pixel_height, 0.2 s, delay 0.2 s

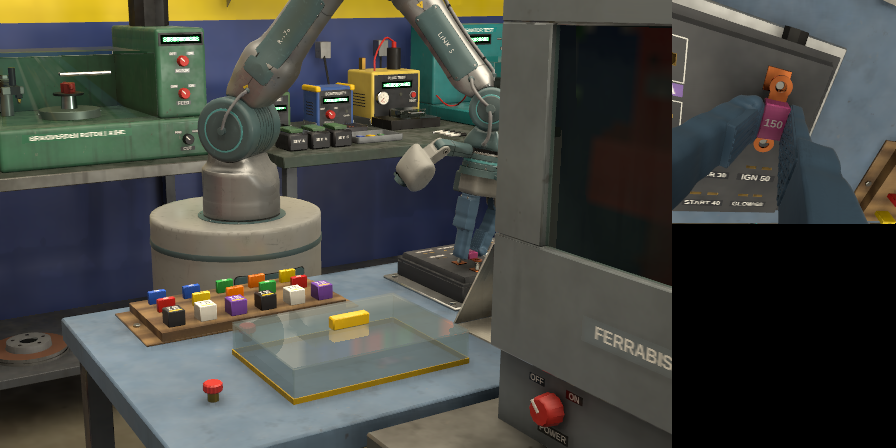R 220 424 1538, -18 98 -10, -85 -21 -49, 18. Base. Camera 499, 0 24 97, 100 0 0

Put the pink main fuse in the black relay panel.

R462256064500500500482 B500500500
